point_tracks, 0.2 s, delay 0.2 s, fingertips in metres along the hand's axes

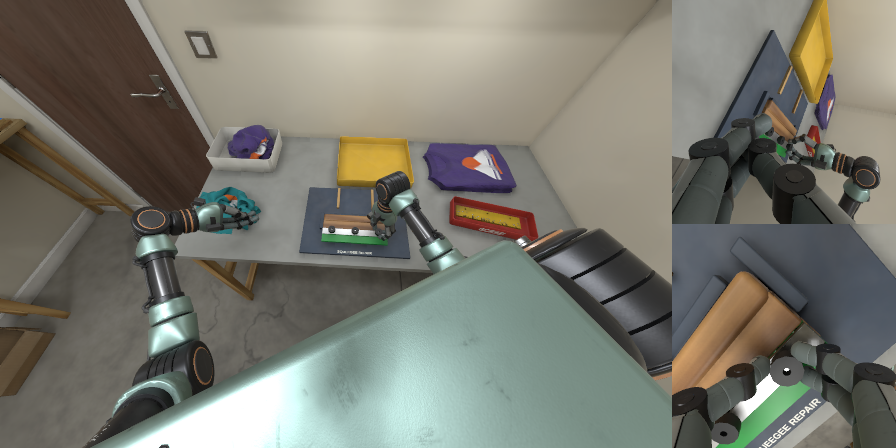R 155 24 809, 0 53 85, 65 64 -41, 18, tips 0 -19 145, 12 14 146, -12 19 147. L -252 -36 667, 69 -17 70, 40 -72 -57, 0, tips 0 -27 140, 12 -18 154, -12 -18 154. Base. Camera 1554, 0 -53 -85
0: (384.0, 210.2, 0.707)
1: (374.1, 226.2, 0.816)
2: (381.9, 233.1, 0.801)
3 thumb: (0.000, -0.019, 0.145)
4 index: (0.012, 0.014, 0.146)
5 middle: (-0.012, 0.019, 0.147)
10: (206.2, 217.4, 0.583)
11: (250.9, 208.5, 0.662)
12: (249.7, 213.5, 0.673)
13 thumb: (0.000, -0.027, 0.140)
14 index: (0.012, -0.018, 0.154)
15 middle: (-0.012, -0.018, 0.154)
base: (0.000, 0.000, 0.000)

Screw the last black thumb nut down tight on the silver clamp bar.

0: (383.6, 210.6, 0.706)
1: (371.8, 224.8, 0.819)
2: (383.4, 235.2, 0.796)
3 thumb: (0.000, -0.027, 0.145)
4 index: (0.012, 0.029, 0.146)
5 middle: (-0.012, 0.027, 0.146)
10: (205.8, 217.5, 0.583)
11: (250.6, 208.6, 0.661)
12: (249.4, 213.6, 0.673)
13 thumb: (0.000, -0.033, 0.135)
14 index: (0.012, -0.014, 0.154)
15 middle: (-0.012, -0.014, 0.153)
base: (0.000, 0.000, 0.001)
